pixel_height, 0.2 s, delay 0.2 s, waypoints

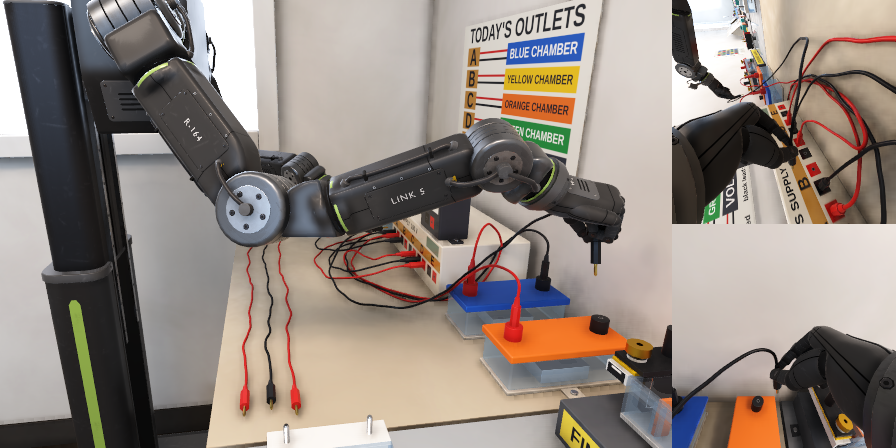R 340 201 587, 38 85 37, 91 -28 -29, 0, tips 17 34 104, 14 50 106, 6 37 56, -8 34 50, -18 34 45. L 70 322 1011, 78 60 19, -23 -1 97, 0, tips 17 -32 104, 15 -49 106, 6 -37 56, -9 -35 50, -18 -34 46. Base. Camera 410, 0 30 95, 100 0 0

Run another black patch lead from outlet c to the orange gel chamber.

R608266163519502503501t501507497i502494498r500500500l501500501 L378246047500525498500t500494498i501507498m500500500r500500500l500500500 B500500500
